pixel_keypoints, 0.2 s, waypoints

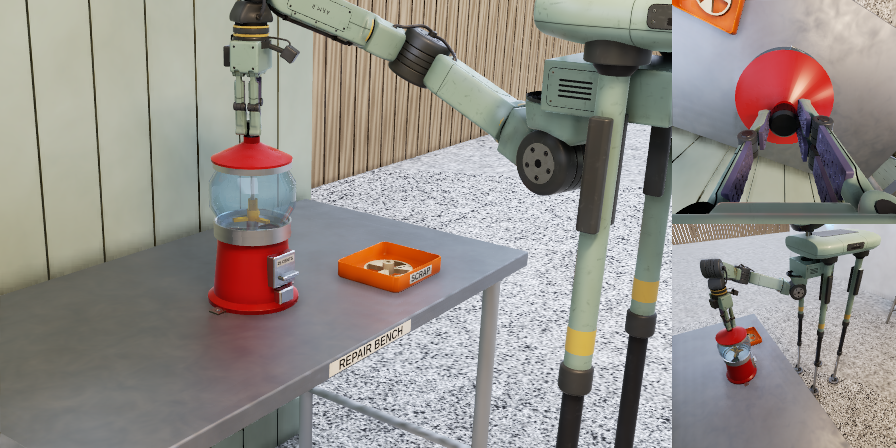R -151 -182 1596, -2 95 30, -24 29 -93, 30. Base. Camera 645, 2 -95 -30

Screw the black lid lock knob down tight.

R415248500420348490411350510 B500500500
